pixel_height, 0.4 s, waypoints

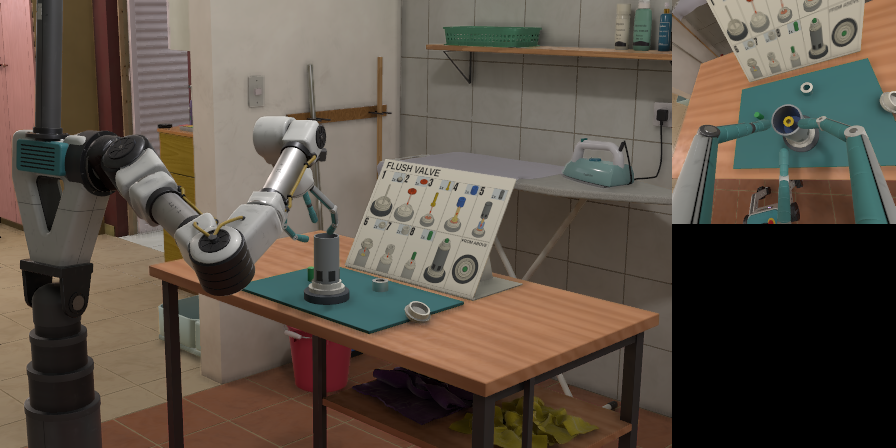R -46 493 2150, 27 78 56, 15 54 -83, 49, tips 0 -30 199, 27 15 200, -26 15 199. Base. Camera 671, 0 22 98, 100 0 0

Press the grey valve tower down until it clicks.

R323222186447500524492t500501500i498499500m502499501 B500500500
